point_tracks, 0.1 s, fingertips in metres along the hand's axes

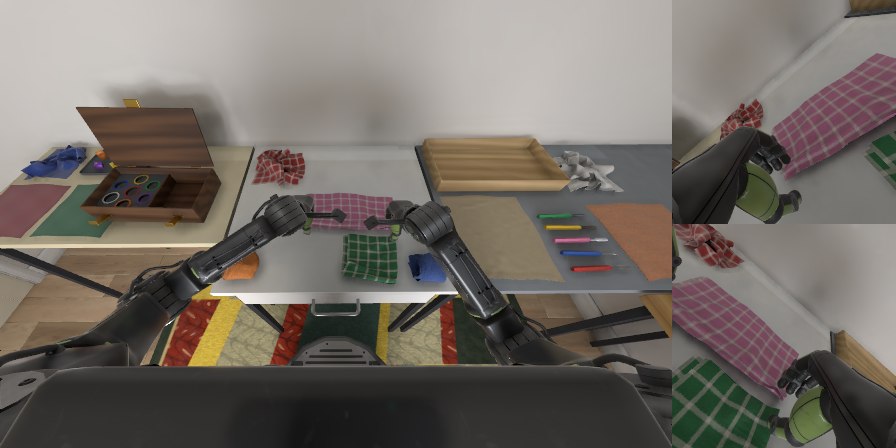R 158 14 639, 1 53 85, 0 -85 53, 35, tips 15 22 125, 21 72 125, 4 72 125, -12 72 121, -27 74 109. L -80 -1 650, 0 53 85, -1 85 -53, 36, tips 15 -21 124, 21 -72 125, 4 -72 125, -12 -72 121, -27 -74 109. Base. Head 0 55. Camera 1363, 0 -57 -82
0: (400.7, 202.3, 0.537)
1: (391.9, 236.5, 0.624)
2: (389.3, 219.9, 0.653)
3 thumb: (0.015, 0.022, 0.125)
4 index: (0.021, 0.072, 0.125)
5 middle: (0.004, 0.072, 0.125)
6 ring: (-0.012, 0.072, 0.121)
7 little: (-0.027, 0.074, 0.109)
10: (302.3, 196.6, 0.548)
11: (306.6, 230.8, 0.636)
12: (308.0, 214.6, 0.665)
13 thumb: (0.015, -0.021, 0.124)
14 index: (0.021, -0.072, 0.125)
15 middle: (0.004, -0.072, 0.125)
16 ring: (-0.012, -0.072, 0.121)
17 little: (-0.027, -0.074, 0.109)
base: (0.000, 0.000, 0.000)
head: (-0.002, 0.961)

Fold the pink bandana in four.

0: (400.3, 197.9, 0.539)
1: (392.3, 233.8, 0.623)
2: (388.1, 215.9, 0.656)
3 thumb: (0.015, 0.019, 0.125)
4 index: (0.021, 0.074, 0.125)
5 middle: (0.004, 0.075, 0.125)
6 ring: (-0.012, 0.075, 0.121)
7 little: (-0.027, 0.077, 0.109)
10: (303.2, 195.4, 0.544)
11: (306.4, 230.7, 0.630)
12: (309.3, 213.1, 0.662)
13 thumb: (0.015, -0.019, 0.124)
14 index: (0.021, -0.074, 0.125)
15 middle: (0.004, -0.075, 0.125)
16 ring: (-0.012, -0.075, 0.121)
17 little: (-0.027, -0.076, 0.109)
head: (-0.004, 0.961)
